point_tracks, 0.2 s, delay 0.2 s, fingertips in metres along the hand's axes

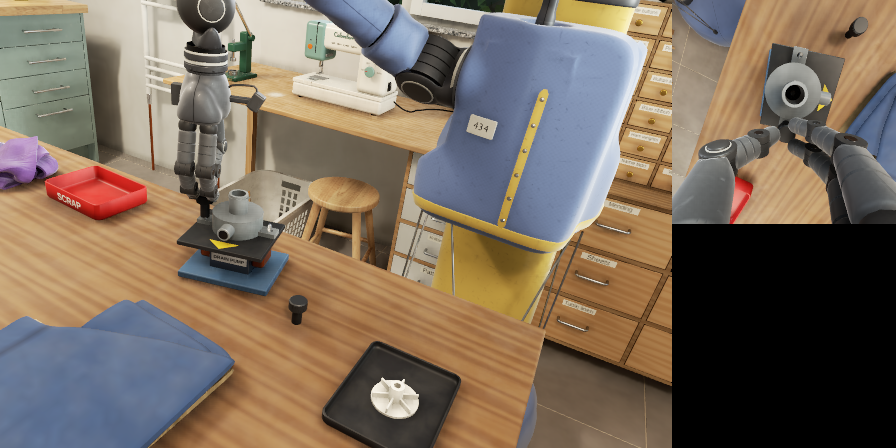R -205 -63 805, -12 87 47, -9 46 -88, 10, tips 0 -17 177, 15 15 178, -15 16 178. Camera 1285, 11 -88 -46
0: (205.2, 108.5, 0.749)
1: (208.2, 179.4, 0.818)
2: (202.3, 186.8, 0.792)
3 thumb: (0.000, -0.017, 0.177)
4 index: (0.015, 0.015, 0.178)
5 middle: (-0.015, 0.016, 0.178)

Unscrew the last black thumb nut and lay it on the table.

0: (203.5, 109.3, 0.748)
1: (199.3, 180.5, 0.814)
2: (208.3, 187.4, 0.795)
3 thumb: (0.000, -0.016, 0.177)
4 index: (0.015, 0.016, 0.178)
5 middle: (-0.015, 0.015, 0.177)
